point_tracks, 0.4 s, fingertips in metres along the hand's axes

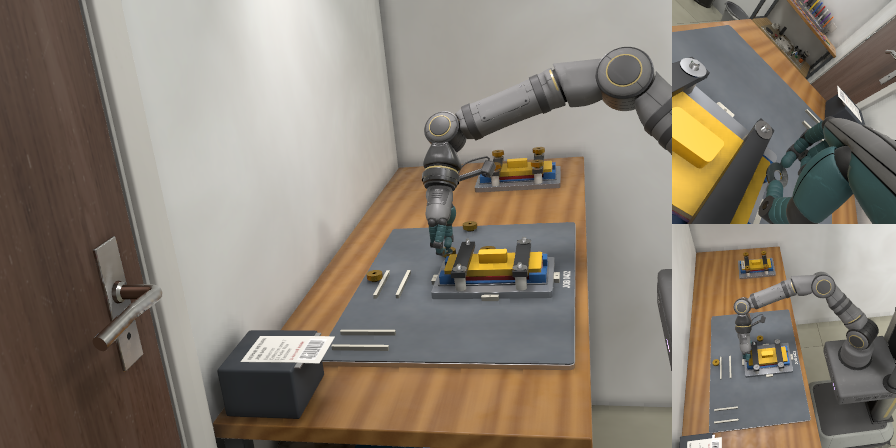R 189 50 1391, 12 94 31, -39 33 -86, 10, tips 14 23 91, 15 53 92, 5 38 53. Base. Camera 1338, -14 -94 -31
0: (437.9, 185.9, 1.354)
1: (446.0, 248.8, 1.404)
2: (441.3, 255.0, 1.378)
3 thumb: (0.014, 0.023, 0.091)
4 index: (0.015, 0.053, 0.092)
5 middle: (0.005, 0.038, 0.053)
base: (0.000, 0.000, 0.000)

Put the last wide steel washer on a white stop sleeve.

0: (458.6, 170.4, 1.407)
1: (465.6, 232.2, 1.453)
2: (463.5, 236.1, 1.435)
3 thumb: (0.014, 0.028, 0.089)
4 index: (0.016, 0.047, 0.090)
